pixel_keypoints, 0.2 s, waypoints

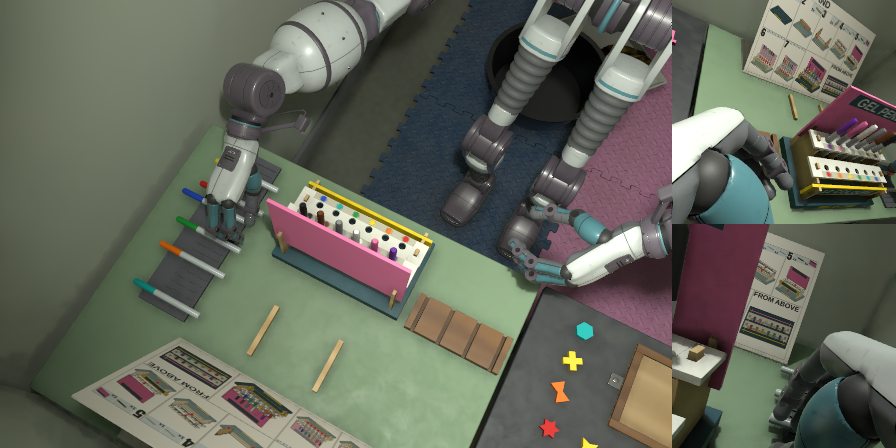R -174 4 1194, 4 72 69, -52 61 -60, 23, tips 21 36 153, 30 79 154, 5 79 154. L 317 12 1051, -65 -38 66, 51 -86 0, 40, tips 21 -28 153, 30 -88 155, 6 -88 154. Camera 1147, -1 -37 -93

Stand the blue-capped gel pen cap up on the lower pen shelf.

R387421502406484503390508500t500499500 L759555500703484500682535500t500501500i500500500m500500500
